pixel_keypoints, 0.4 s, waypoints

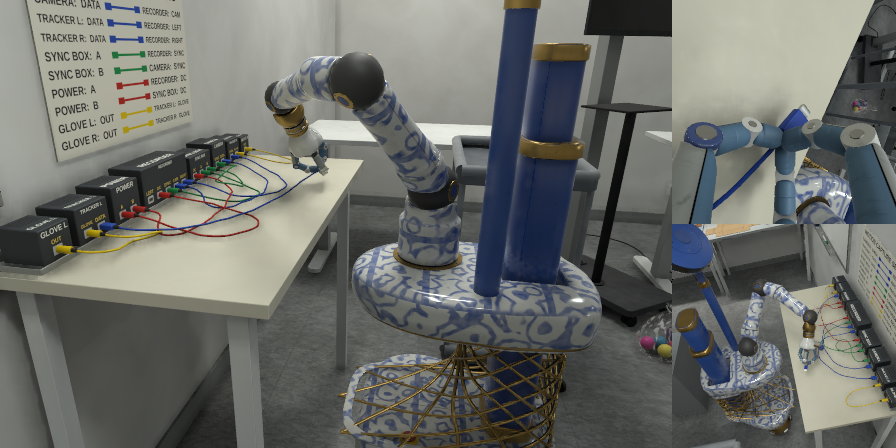R -43 -146 1313, 34 59 73, 94 -22 -26, 1, tips 0 -10 133, 5 3 131, -8 6 133. Base. Camera 1156, 1 -94 -35

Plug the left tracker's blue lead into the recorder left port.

R446346421452398434457395440t500506496i495497497m507495495 B500500500
